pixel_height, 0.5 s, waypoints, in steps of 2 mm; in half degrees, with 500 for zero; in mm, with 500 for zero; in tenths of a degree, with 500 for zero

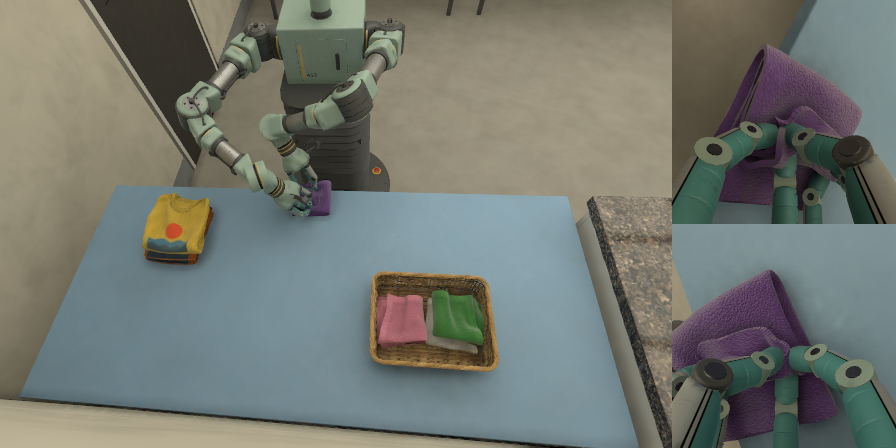R -166 1004 641, 47 88 10, -76 46 -47, 4, tips 0 -7 146, 8 6 147, -10 8 144. L -150 1001 720, 41 83 -36, 76 -54 -37, 4, tips 0 6 147, 8 -8 148, -11 -5 147. Base. Camera 1835, -6 87 49, 100 7 0

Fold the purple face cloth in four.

R305215415500500500536t500532476i462477462m533478470 L311194415500500500541t500468475i462525460m537521465 B500500500
